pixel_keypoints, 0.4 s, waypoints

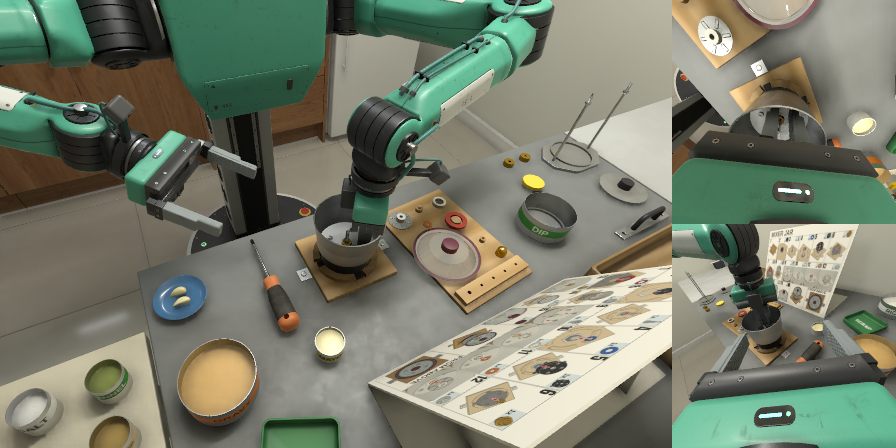R -147 -39 523, 92 38 8, -23 71 -67, 110. L 48 23 629, -6 67 74, -13 73 -67, 15. Base. Camera 550, 6 -67 -74

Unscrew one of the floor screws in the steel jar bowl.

R314408500 L536448513521534515533516508 B500500500
